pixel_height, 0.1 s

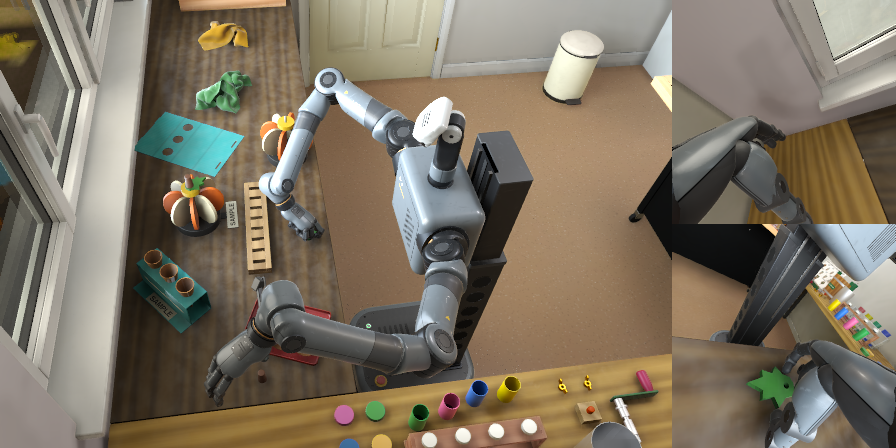R -59 1534 1168, 1 100 -2, 84 -2 -54, 34, tips 17 12 111, 27 81 112, 6 44 74, -13 40 67. L -167 1116 495, 0 100 0, 83 0 56, 96, tips 17 13 122, 29 -106 123, 6 -107 125, -18 -107 121. Base. Camera 1541, 2 78 62, 100 -3 0

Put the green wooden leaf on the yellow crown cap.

R304234002500500500501t500500500i500500500m500500500r500500499 L237371426 B500500500
